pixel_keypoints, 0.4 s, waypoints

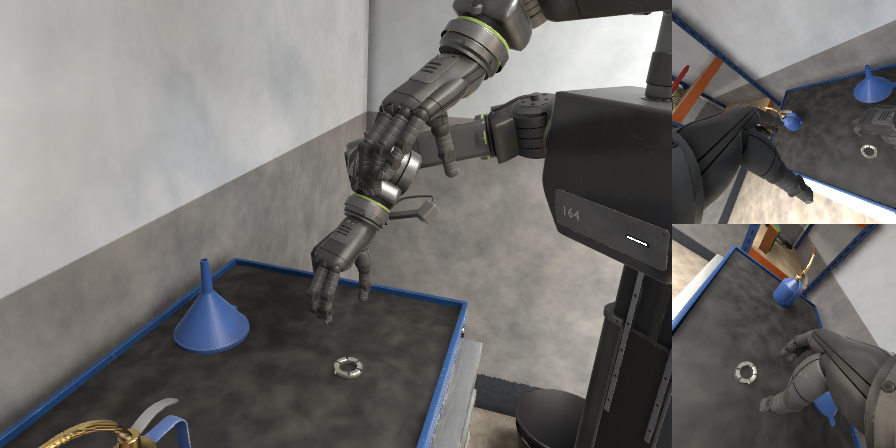R 11 110 697, -1 93 36, -73 24 -64, 61, tips 13 2 104, 20 76 105, 5 76 105, -8 34 56, -18 33 50. L 74 -51 509, 0 92 38, 92 -15 36, 81, tips 13 10 103, 18 -89 104, 3 -90 105, -11 -90 102, -24 -88 86. Camera 458, 0 -92 -38

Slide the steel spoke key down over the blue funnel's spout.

R512529461531634466490668468t500500500i500500500m500500500r500500500l500500500 L579236500614415500528433500
